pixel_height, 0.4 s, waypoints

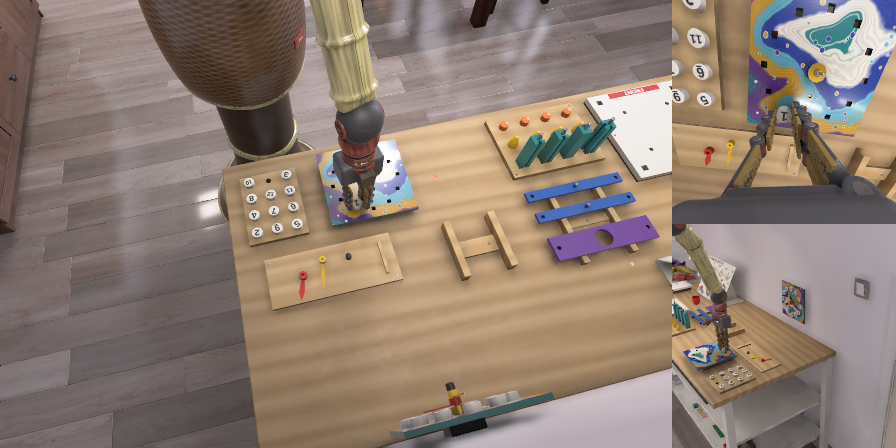R 27 823 472, 0 100 0, 92 0 40, 23. Base. Camera 884, -2 89 45, 100 3 0

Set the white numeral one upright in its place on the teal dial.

R355202050499501499490 B500500500
